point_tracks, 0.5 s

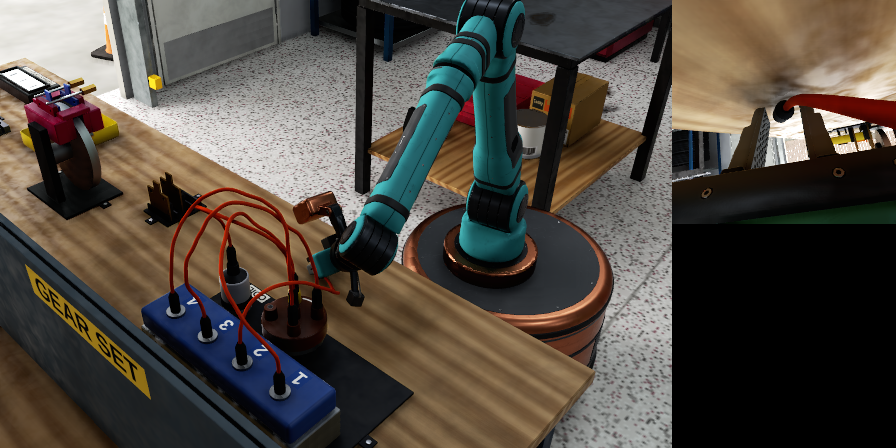R -31 84 1457, -39 21 90, -84 32 -44, 30. Camera 929, -1 -82 -58
0: (343.8, 254.4, 1.349)
1: (330.4, 260.2, 1.468)
2: (309.2, 268.8, 1.446)

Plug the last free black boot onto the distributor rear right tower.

0: (343.7, 255.2, 1.350)
1: (324.1, 263.5, 1.462)
2: (315.5, 267.0, 1.453)
